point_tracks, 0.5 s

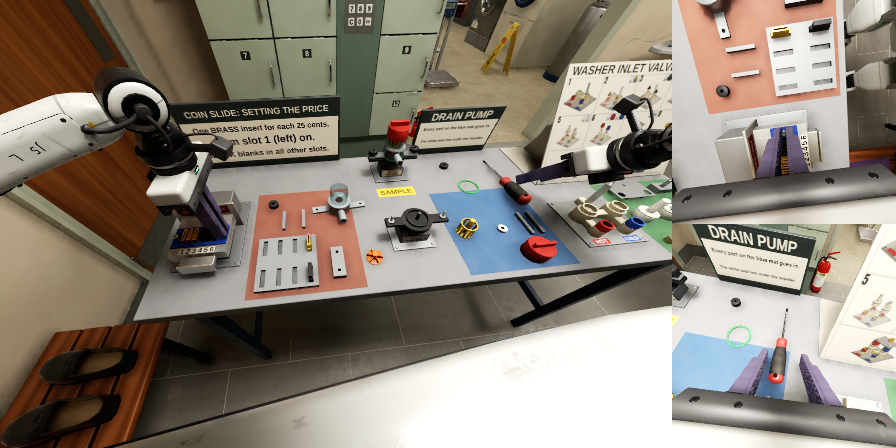R 515 -121 583, -10 4 99, 99 -13 10, 58. L -248 9 478, 0 62 78, 12 78 -62, 10. Base. Head -13 52. Camera 453, 0 -62 -78
0: (589.3, 162.3, 0.463)
1: (519.3, 178.2, 0.579)
2: (546.2, 175.0, 0.587)
10: (190.1, 184.9, 0.383)
11: (217.3, 233.0, 0.468)
12: (220.1, 222.0, 0.487)
base: (0.000, 0.000, 0.000)
head: (-0.221, 0.900)

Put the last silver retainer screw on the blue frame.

0: (585.2, 165.8, 0.469)
1: (516.7, 180.7, 0.584)
2: (543.7, 177.7, 0.592)
10: (190.9, 186.2, 0.386)
11: (218.0, 233.2, 0.472)
12: (220.5, 223.3, 0.488)
